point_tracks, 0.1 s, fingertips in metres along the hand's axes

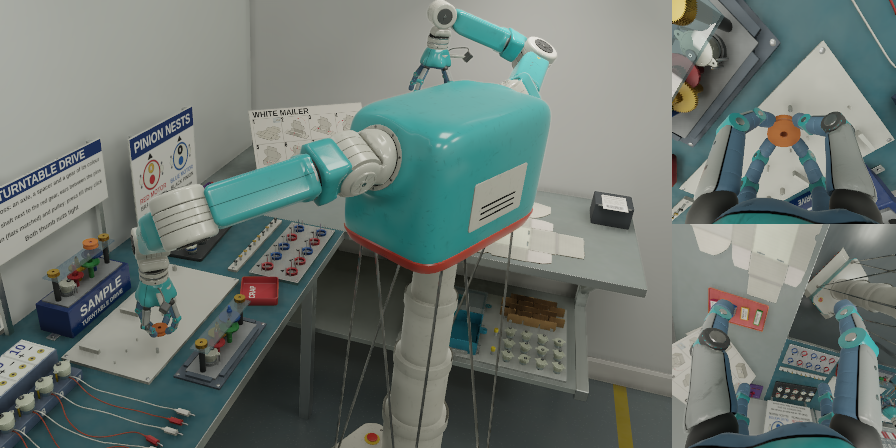R 270 -371 1787, -6 89 46, -71 28 -64, 126, tips 0 -73 123, 72 0 123, 0 72 123, -72 0 123. L -388 226 1386, -5 89 46, -32 42 -85, 30, tips 0 21 122, 21 0 122, 0 -22 122, -22 0 122. Base. Camera 925, 5 -89 -46
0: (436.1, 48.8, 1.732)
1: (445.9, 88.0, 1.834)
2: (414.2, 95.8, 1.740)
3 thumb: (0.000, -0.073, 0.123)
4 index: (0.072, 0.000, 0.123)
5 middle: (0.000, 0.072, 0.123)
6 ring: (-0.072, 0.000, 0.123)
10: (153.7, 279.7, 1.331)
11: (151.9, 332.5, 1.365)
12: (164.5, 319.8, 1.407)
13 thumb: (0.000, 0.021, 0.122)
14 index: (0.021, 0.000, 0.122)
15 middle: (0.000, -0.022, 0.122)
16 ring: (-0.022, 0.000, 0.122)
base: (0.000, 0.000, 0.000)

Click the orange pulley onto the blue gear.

0: (436.0, 48.8, 1.732)
1: (445.8, 88.0, 1.834)
2: (414.1, 95.8, 1.740)
10: (168.8, 270.9, 1.340)
11: (169.9, 321.8, 1.380)
12: (175.8, 312.8, 1.411)
13 thumb: (0.000, 0.003, 0.113)
14 index: (-0.003, 0.000, 0.108)
15 middle: (0.000, 0.004, 0.107)
16 ring: (0.003, 0.000, 0.108)
